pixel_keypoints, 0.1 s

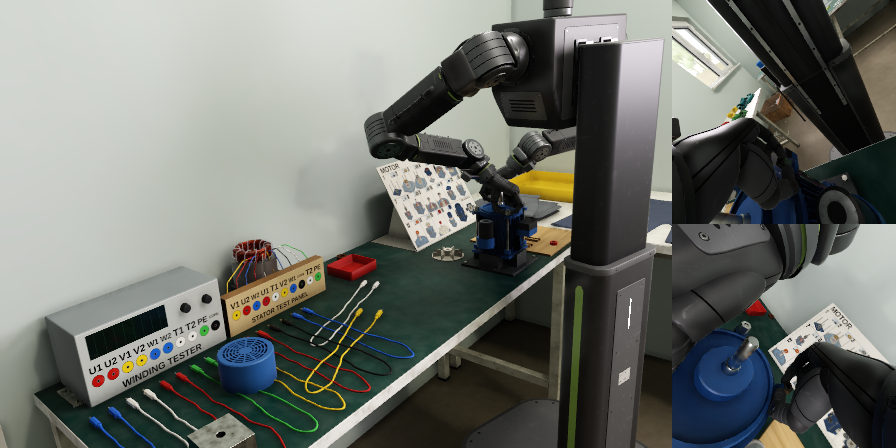R 471 -65 1642, -2 95 33, -94 -13 33, 3, tips 16 28 90, 15 49 93, 5 38 53, -8 34 48, -18 34 43. L 477 -25 1514, 17 95 25, -88 4 47, 3, tips 15 -28 90, 15 -50 92, 6 -38 52, -8 -34 48, -18 -35 43. Base. Camera 627, -8 -95 -29

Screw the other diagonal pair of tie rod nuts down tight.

R659408501658466502653466500t499509496i502488493m500500500r499501499l500501500 L666421500668484499672484502t500491496i502510494m500500500r500499499l500501500 B500500500
